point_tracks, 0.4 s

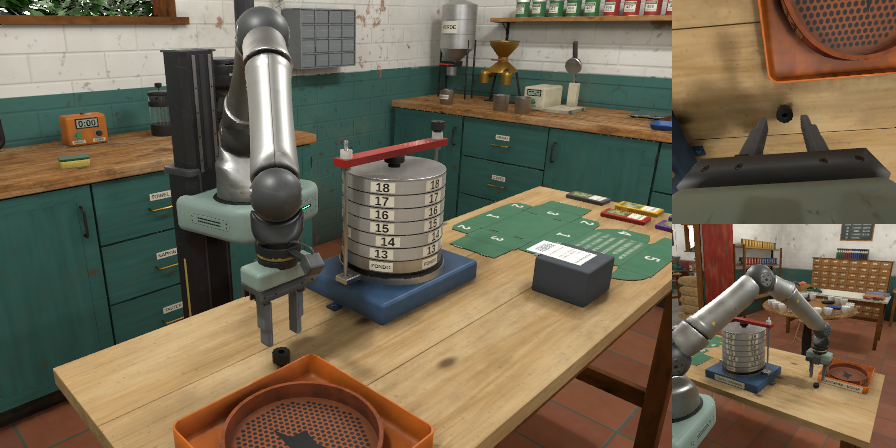R -86 168 873, 0 94 34, -72 23 -65, 46. Base. Camera 512, 0 -94 -34
0: (277.8, 259.7, 0.832)
1: (296.5, 322.3, 0.895)
2: (263.5, 337.4, 0.851)
base: (0.000, 0.000, 0.000)

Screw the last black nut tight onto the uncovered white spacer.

0: (278.1, 265.4, 0.837)
1: (296.7, 327.4, 0.899)
2: (263.9, 342.7, 0.856)
